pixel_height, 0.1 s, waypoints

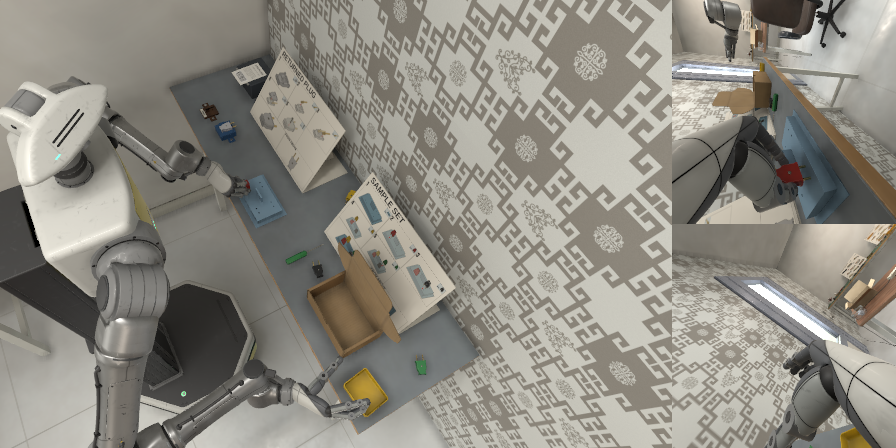R 137 1165 182, 85 -9 52, 51 -12 -85, 104, tips 9 -10 133, 25 112 135, 7 113 135, -11 113 131. L -201 1327 838, 63 66 41, -55 1 83, 14, tips 15 -29 134, 17 -70 136, 7 -48 69, -11 -46 61. Base. Camera 1386, 7 88 47, 100 -8 0

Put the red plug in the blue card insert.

R350380221 L244186053500500500486t499492498i501508498m500500499r500501500 B500500500
